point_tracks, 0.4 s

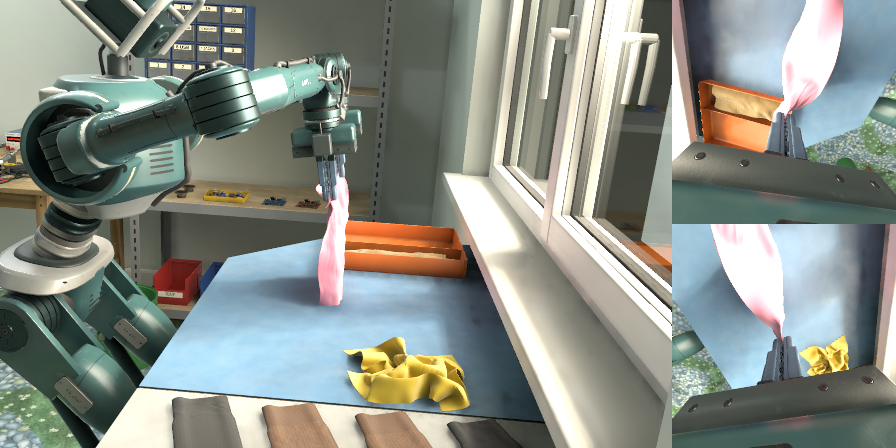R -11 -55 1189, 10 96 27, 99 -7 -12, 2. L 5 -109 1357, 9 96 26, -99 7 10, 2. Base. Camera 1242, 6 -96 -28
0: (322.0, 126.4, 1.157)
1: (322.7, 192.9, 1.191)
2: (334.9, 192.0, 1.188)
10: (331.7, 112.1, 1.326)
11: (331.9, 170.8, 1.358)
12: (342.6, 169.9, 1.356)
base: (0.000, 0.000, 0.000)

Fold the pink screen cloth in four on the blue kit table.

0: (294.0, 101.8, 1.141)
1: (297.0, 170.0, 1.174)
2: (309.1, 168.8, 1.172)
10: (306.5, 92.8, 1.312)
11: (308.6, 152.5, 1.345)
12: (318.9, 151.5, 1.343)
